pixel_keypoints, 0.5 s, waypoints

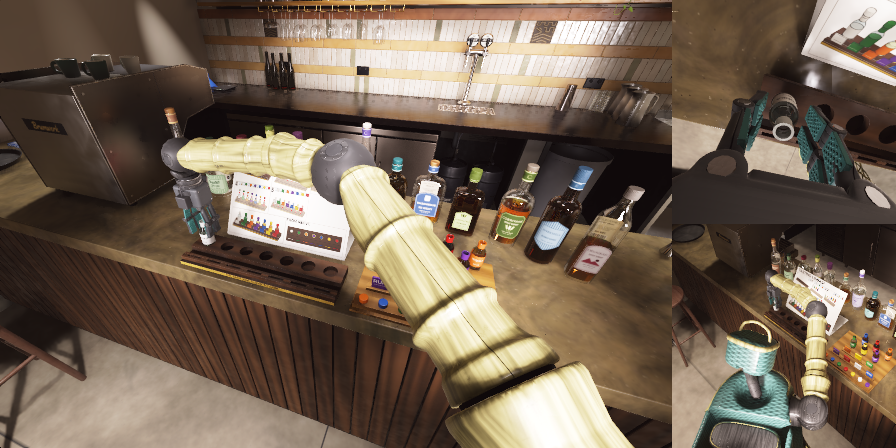R -401 9 878, -1 81 59, 95 19 -26, 52. Base. Head -16 36. Camera 615, 0 -81 -59

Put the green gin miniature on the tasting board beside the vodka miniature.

R367415414367470423391478419 B500500500
